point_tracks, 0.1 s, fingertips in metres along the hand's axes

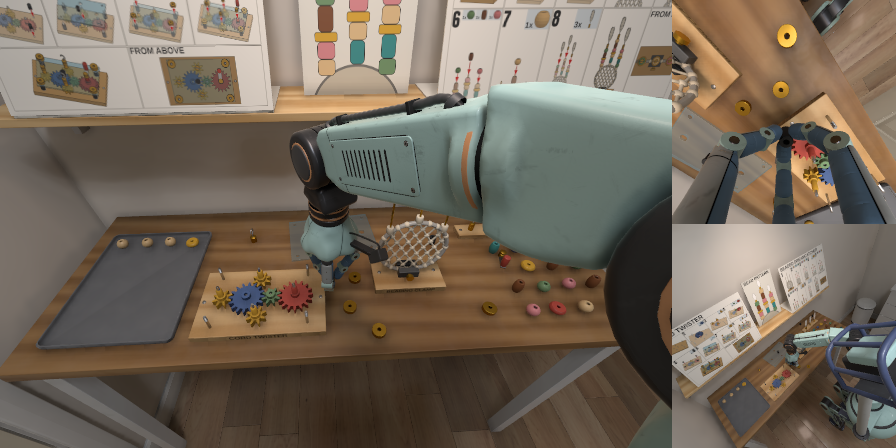R -8 95 538, 1 73 68, -92 28 -28, 10, tips 0 -11 146, 13 7 146, -12 6 146. Base. Head -3 42. Camera 518, 0 -74 -67
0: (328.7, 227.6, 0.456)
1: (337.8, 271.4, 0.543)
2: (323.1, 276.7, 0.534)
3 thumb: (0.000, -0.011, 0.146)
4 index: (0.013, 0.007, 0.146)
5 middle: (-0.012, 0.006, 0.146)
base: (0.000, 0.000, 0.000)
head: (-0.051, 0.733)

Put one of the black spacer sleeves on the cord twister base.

0: (295.1, 217.7, 0.457)
1: (306.6, 264.1, 0.542)
2: (296.2, 267.1, 0.537)
3 thumb: (0.000, -0.001, 0.141)
4 index: (0.000, 0.000, 0.139)
5 middle: (0.001, 0.000, 0.138)
